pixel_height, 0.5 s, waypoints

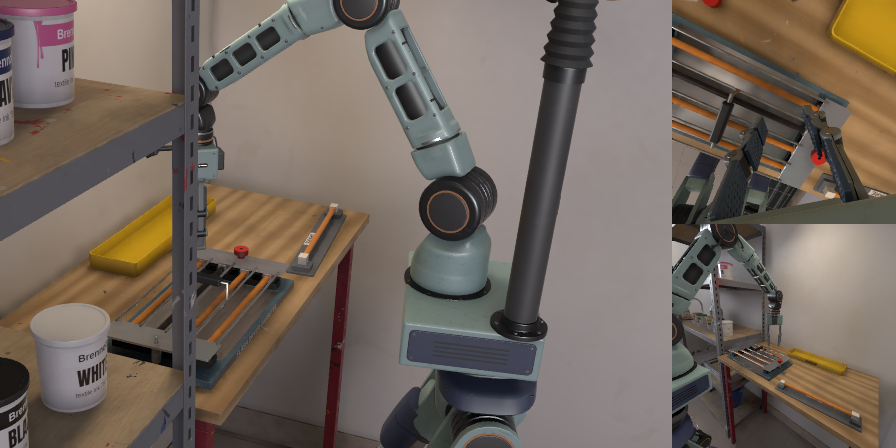R -220 675 1485, 0 100 0, -41 0 91, 50. Base. Camera 795, 3 39 92, 100 -7 0

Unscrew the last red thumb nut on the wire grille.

R238227103500567499500
